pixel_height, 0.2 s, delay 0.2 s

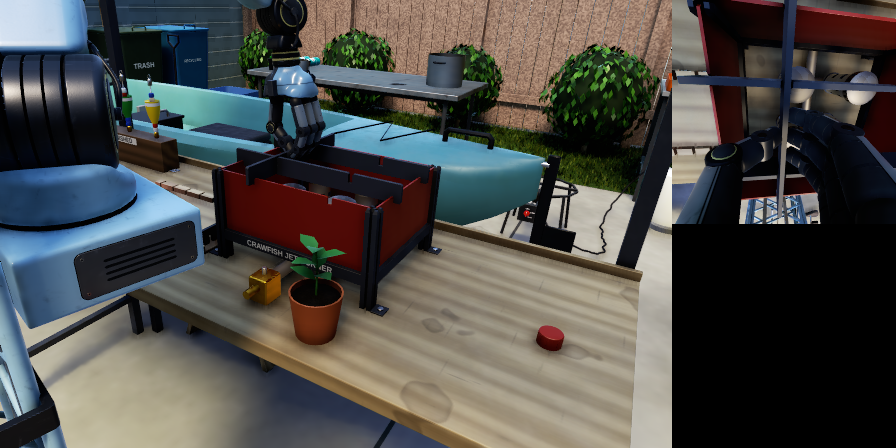R -84 304 1057, 10 99 -7, 85 -12 -51, 1, tips 0 -13 175, 30 11 177, 0 11 178, -30 11 177. Base. Camera 544, 1 42 91, 100 -3 0

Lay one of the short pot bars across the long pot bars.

R294148236500500500499t500503499i500499499m500499499r500499499 B500500500
